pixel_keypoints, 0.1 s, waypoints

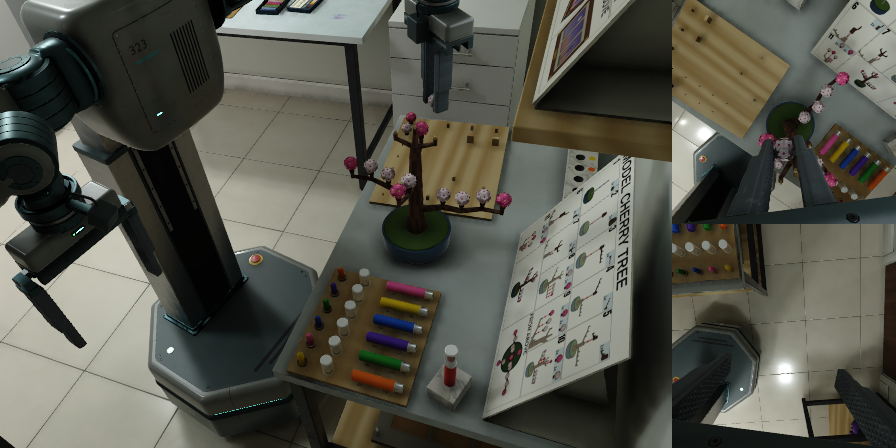R -306 106 766, 11 70 71, -55 63 -54, 128. L 171 -213 947, 11 70 71, 40 62 -67, 25. Camera 868, -11 -70 -71

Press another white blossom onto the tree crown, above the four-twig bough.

R243524501319558500237670500 L597220455600326467593318450
